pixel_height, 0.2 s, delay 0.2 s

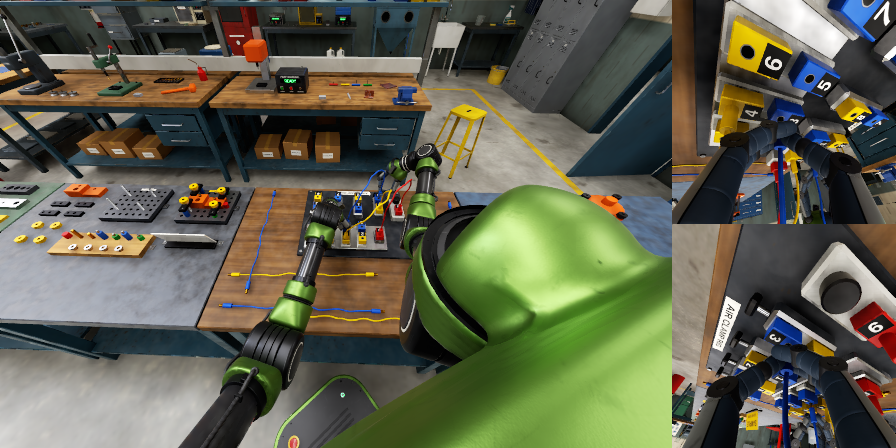R 197 635 748, -43 90 -10, 58 18 -80, 0, tips 0 -7 143, 12 -4 141, -12 14 147. L 32 635 573, 38 85 35, -35 -22 91, 0, tips 0 5 142, 12 4 141, -12 -15 148. Base. Head -38 48. Camera 732, 0 75 66, 100 0 0

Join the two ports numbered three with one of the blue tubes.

R380192089500500500501t500524485i500488492m500468482 L343222088500500500500t500475483i500513492m500530484 B500500500 E501500
